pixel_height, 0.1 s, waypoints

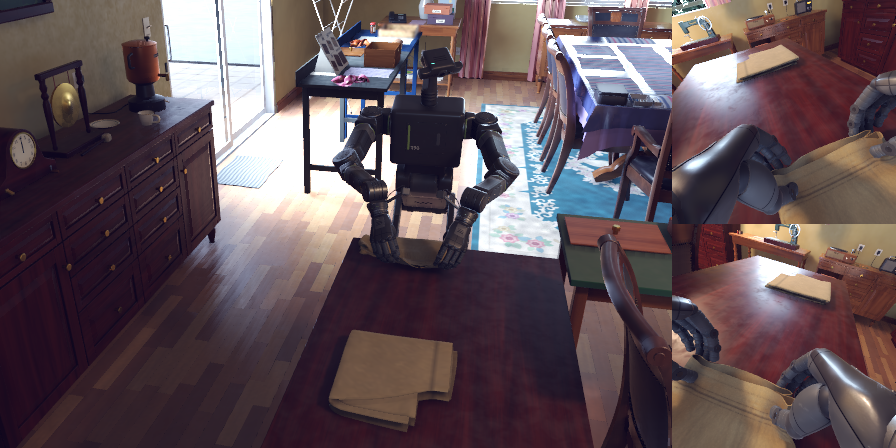R 198 986 1792, 40 91 -7, -21 2 -98, 22, tips 15 28 124, 21 65 125, 4 65 125, -13 66 121, -28 68 110. L 329 986 1764, -39 91 11, 21 -3 98, 23, tips 15 -28 124, 21 -66 125, 4 -66 125, -12 -66 122, -27 -68 109. Base. Camera 1026, 0 44 90, 100 0 0

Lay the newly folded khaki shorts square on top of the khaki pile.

R395255041495500501511t500494500i500506500m500506500r500505500l500506500 L437259041495500501509t501505500i500495500m500495500r500495500l500495500 B500500500
